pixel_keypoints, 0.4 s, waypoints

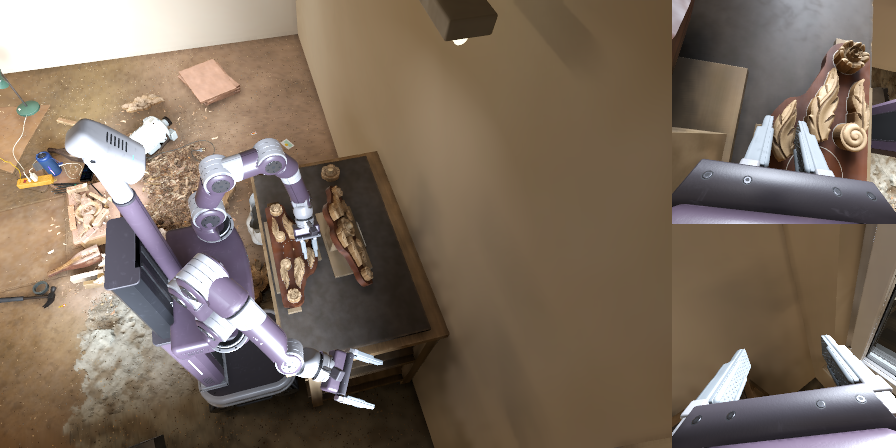R 89 394 1063, 89 38 26, -24 87 -43, 94. L -97 112 1625, 13 90 42, -97 20 -15, 30. Base. Camera 2302, 1 -54 -84

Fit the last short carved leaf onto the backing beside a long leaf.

R492714500 L469501500468545501478541500 B500500500
